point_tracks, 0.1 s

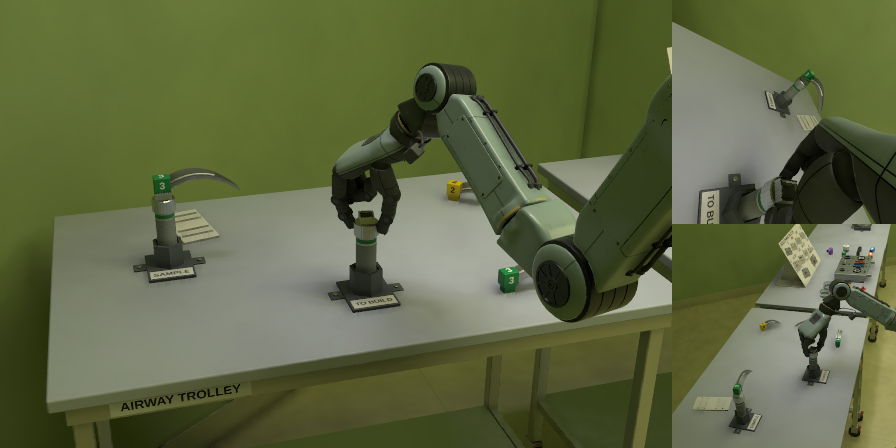R 47 -4 1392, 6 86 51, -90 -17 39, 19, tips 19 29 148, 20 82 150, 8 53 78, -14 50 69. Base. Camera 697, -1 -91 -41
0: (361.6, 152.0, 1.331)
1: (376.2, 222.4, 1.385)
2: (353.7, 218.2, 1.400)
3: (0.019, 0.029, 0.148)
4: (0.020, 0.082, 0.150)
5: (0.008, 0.053, 0.078)
6: (-0.014, 0.050, 0.069)
base: (0.000, 0.000, 0.000)

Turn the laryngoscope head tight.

0: (363.5, 149.7, 1.339)
1: (371.3, 222.5, 1.385)
2: (359.9, 218.2, 1.400)
3: (0.021, 0.049, 0.143)
4: (0.023, 0.063, 0.145)
5: (0.008, 0.054, 0.076)
6: (-0.014, 0.051, 0.067)
